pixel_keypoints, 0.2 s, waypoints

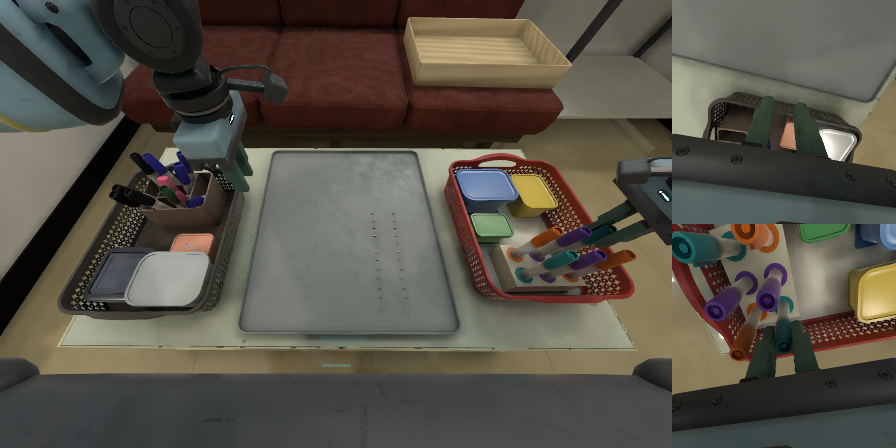R 450 17 380, 2 51 86, -1 -86 51, 18. L -154 -78 371, 0 50 87, 2 87 -50, 24. Base. Head 0 60. Camera 469, 0 -50 -87

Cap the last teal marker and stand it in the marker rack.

R855446500772535489754493510 B500500500 E500500
